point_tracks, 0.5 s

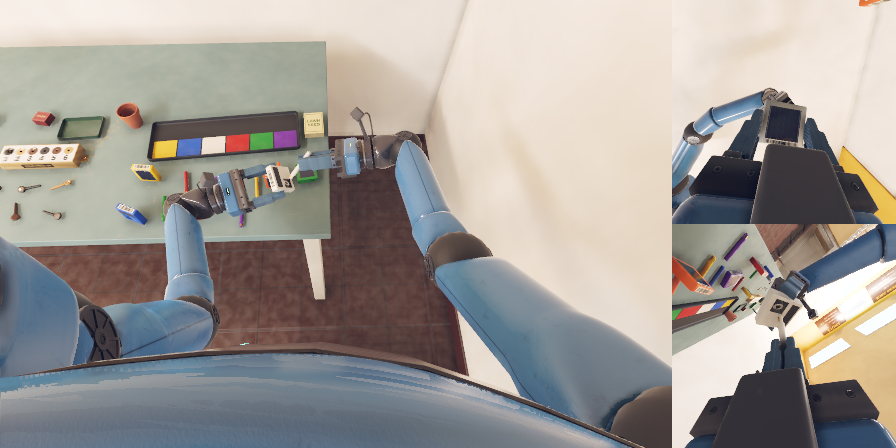R -71 -139 794, -99 11 11, -2 57 -82, 9. L -141 -100 826, 95 -30 10, -31 -93 17, 59. Camera 867, 0 -45 -89
0: (356.4, 154.1, 0.782)
1: (304.0, 158.6, 0.806)
2: (302.8, 164.0, 0.783)
10: (224.5, 195.2, 0.815)
11: (269.9, 164.8, 0.833)
12: (279.6, 195.8, 0.820)

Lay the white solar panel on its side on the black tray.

0: (354.9, 156.5, 0.786)
1: (302.5, 161.5, 0.806)
2: (301.7, 165.3, 0.790)
10: (225.9, 193.1, 0.811)
11: (272.1, 164.8, 0.829)
12: (280.5, 191.5, 0.817)
